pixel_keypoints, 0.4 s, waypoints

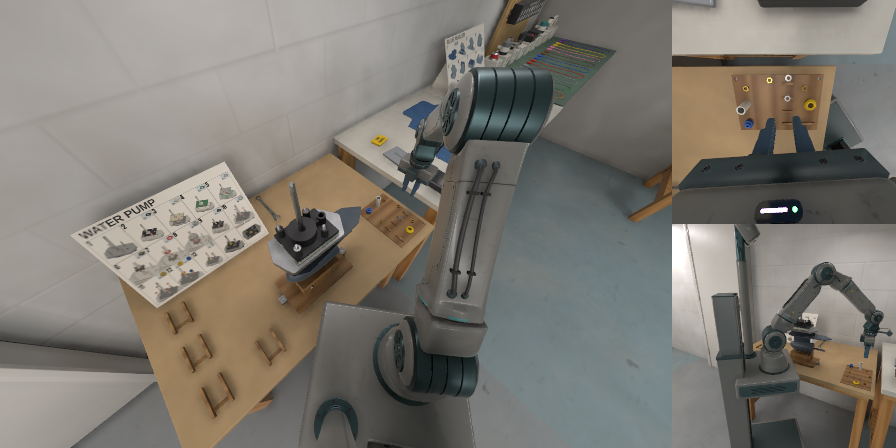R 259 -120 794, -1 58 81, 74 56 -39, 24. Base. Head 9 55. Camera 740, 0 -58 -82

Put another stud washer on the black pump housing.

R584437640570465623579474624 B500500500
